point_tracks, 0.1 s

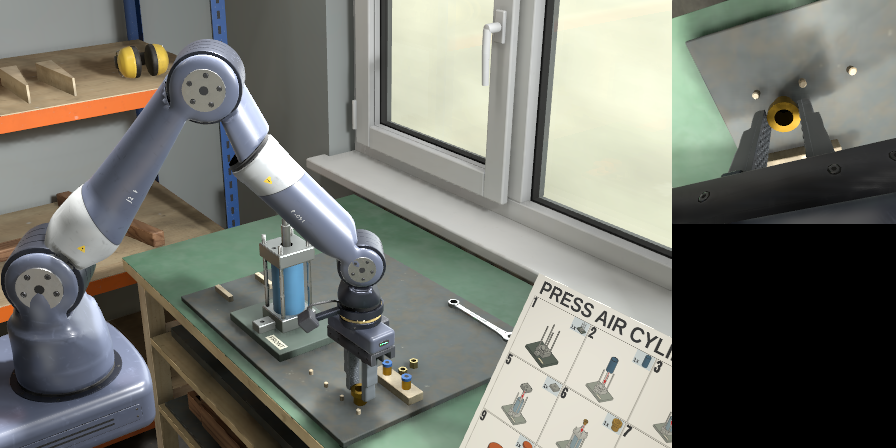R 38 254 1366, 1 91 41, -59 -32 74, 28. Base. Camera 826, -2 -92 -40
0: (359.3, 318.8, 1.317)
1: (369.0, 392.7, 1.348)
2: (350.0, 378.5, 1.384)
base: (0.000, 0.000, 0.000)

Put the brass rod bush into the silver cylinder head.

0: (359.6, 315.1, 1.315)
1: (363.7, 384.9, 1.357)
2: (355.9, 379.1, 1.371)
